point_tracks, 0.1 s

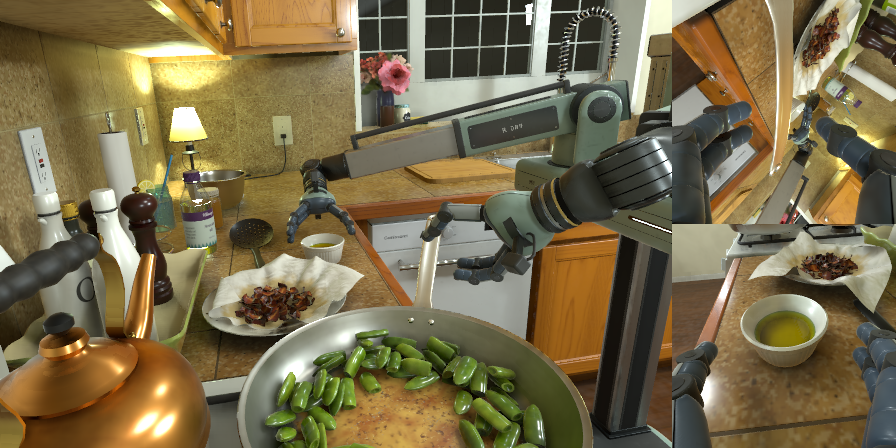R -34 17 1018, 11 63 -77, -99 8 -8, 121, tips 0 -68 147, 12 70 147, -12 70 147. L 158 38 630, -59 36 72, -71 -66 -24, 55, tips 0 37 145, 12 -36 146, -12 -36 146. Camera 370, -5 -95 -31
0: (316.1, 199.3, 1.110)
1: (351.1, 228.2, 1.024)
2: (289.1, 233.1, 1.012)
3: (0.000, -0.068, 0.147)
4: (0.012, 0.070, 0.147)
5: (-0.012, 0.070, 0.147)
10: (523.3, 218.4, 0.543)
11: (429.8, 232.7, 0.621)
12: (464.5, 267.1, 0.639)
13: (0.000, 0.037, 0.145)
14: (0.012, -0.036, 0.146)
15: (-0.012, -0.036, 0.146)

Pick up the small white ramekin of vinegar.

0: (317.5, 208.5, 1.083)
1: (352.3, 239.0, 0.997)
2: (291.1, 244.1, 0.986)
3: (0.000, -0.067, 0.145)
4: (0.012, 0.067, 0.147)
5: (-0.012, 0.067, 0.147)
10: (506.6, 225.4, 0.559)
11: (419.5, 240.5, 0.638)
12: (449.6, 270.0, 0.654)
13: (0.000, 0.032, 0.145)
14: (0.012, -0.031, 0.147)
15: (-0.012, -0.031, 0.147)
